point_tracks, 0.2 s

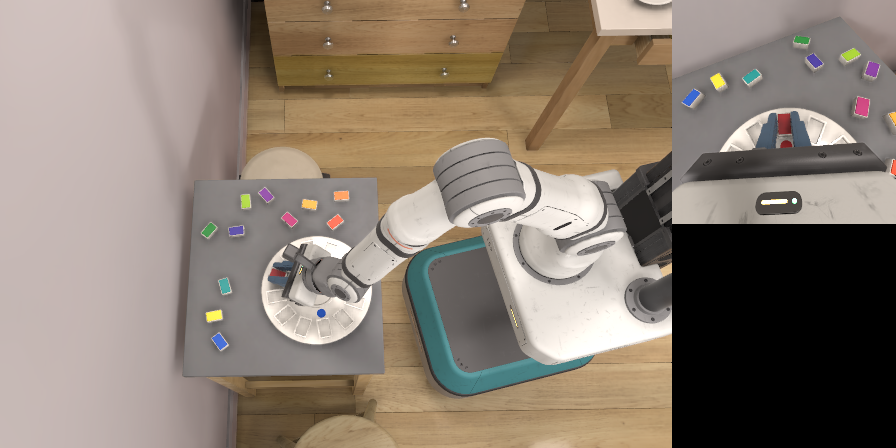R -118 100 1277, -66 2 75, 32 -89 31, 19. Base. Camera 2072, 0 -33 -95
0: (314.0, 274.8, 1.187)
1: (273.1, 281.3, 1.271)
2: (279.9, 263.6, 1.283)
base: (0.000, 0.000, 0.000)

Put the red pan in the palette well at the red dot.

0: (314.1, 275.0, 1.187)
1: (271.3, 286.3, 1.268)
2: (281.7, 259.1, 1.287)
